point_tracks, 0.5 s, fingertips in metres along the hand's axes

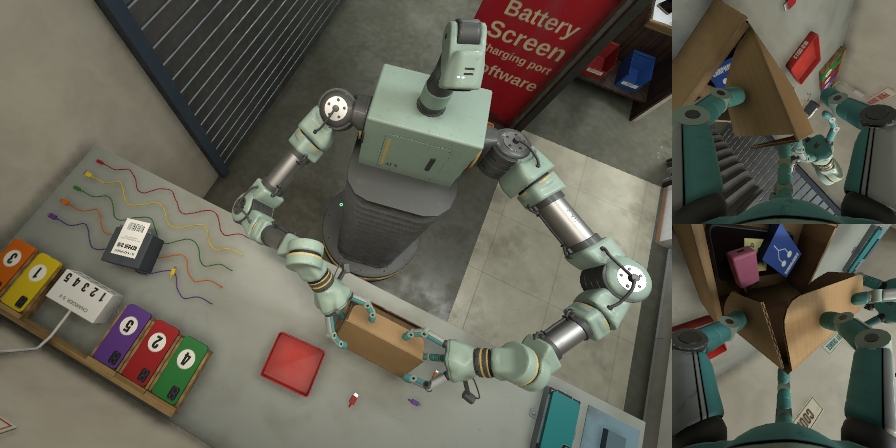R 40 257 782, 46 78 41, 45 19 -87, 91, tips 0 -55 147, 46 26 147, -46 27 147. L 191 330 764, -80 17 57, -35 64 -68, 91, tips 0 54 147, 48 -29 146, -45 -24 146. Base. Camera 1857, 3 -32 -95
0: (328.5, 291.4, 0.732)
1: (340.5, 314.3, 0.830)
2: (362.3, 335.2, 0.733)
3 thumb: (0.000, -0.055, 0.147)
4 index: (0.046, 0.026, 0.147)
5 middle: (-0.046, 0.027, 0.147)
10: (462.0, 359.9, 0.695)
11: (407.5, 377.5, 0.726)
12: (415.7, 335.7, 0.801)
13 thumb: (0.000, 0.054, 0.147)
14 index: (0.048, -0.029, 0.146)
15 middle: (-0.045, -0.024, 0.146)
base: (0.000, 0.000, 0.000)

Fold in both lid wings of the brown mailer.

0: (333.8, 285.2, 0.762)
1: (340.6, 300.5, 0.875)
2: (366.1, 321.2, 0.791)
3 thumb: (0.000, -0.052, 0.147)
4 index: (0.047, 0.026, 0.147)
5 middle: (-0.047, 0.027, 0.147)
10: (458.5, 348.9, 0.725)
11: (407.5, 360.9, 0.780)
12: (422.0, 325.3, 0.846)
13 thumb: (0.000, 0.053, 0.147)
14 index: (0.044, -0.029, 0.146)
15 middle: (-0.045, -0.027, 0.147)
